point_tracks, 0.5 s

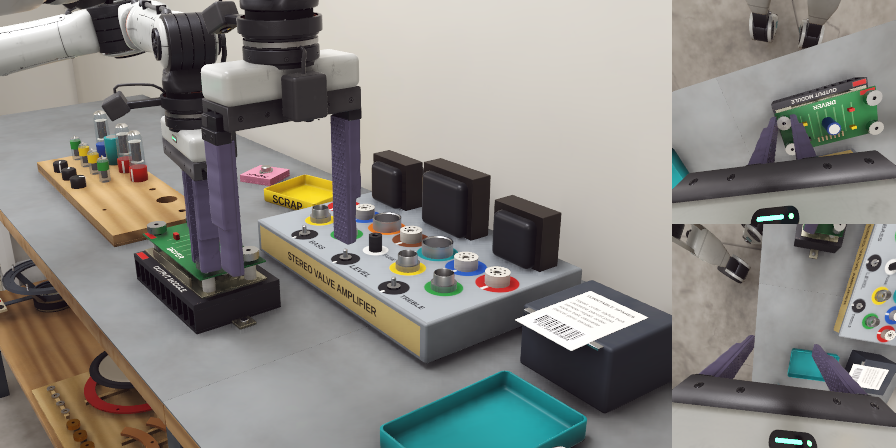R -41 18 703, 3 93 36, 83 -22 52, 108. L -159 40 949, 2 93 36, -45 -31 84, 24. Camera 1288, -3 -93 -36
0: (283.4, 112.3, 0.660)
1: (226.8, 259.8, 0.670)
2: (347.5, 226.6, 0.736)
10: (196.4, 161.1, 0.906)
11: (199.6, 249.2, 0.967)
12: (210.6, 261.7, 0.930)

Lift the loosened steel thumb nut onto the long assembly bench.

0: (283.5, 112.4, 0.660)
1: (227.0, 259.9, 0.670)
2: (347.6, 226.6, 0.736)
10: (196.2, 159.1, 0.904)
11: (197.0, 253.7, 0.948)
12: (213.4, 253.2, 0.948)
